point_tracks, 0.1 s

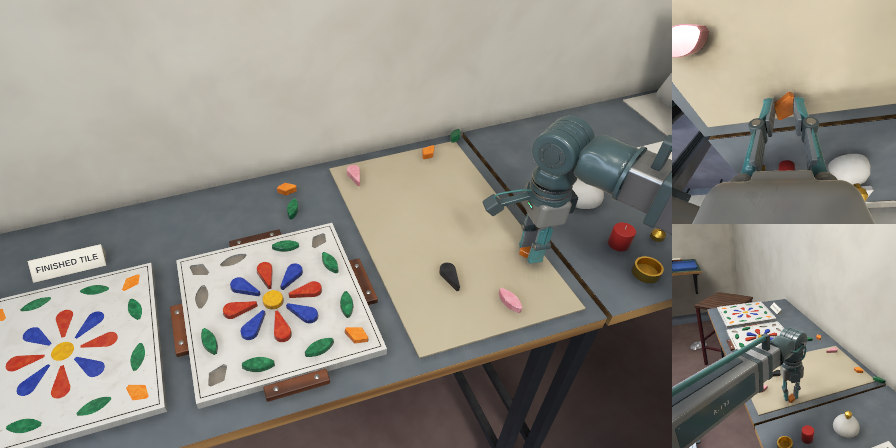R 351 43 1010, 4 71 70, -17 -69 71, 24. Base. Camera 780, -4 -71 -70
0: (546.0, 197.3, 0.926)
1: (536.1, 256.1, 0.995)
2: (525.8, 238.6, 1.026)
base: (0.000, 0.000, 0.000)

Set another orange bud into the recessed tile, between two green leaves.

0: (546.9, 189.0, 0.914)
1: (535.7, 247.1, 0.986)
2: (527.5, 233.5, 1.010)
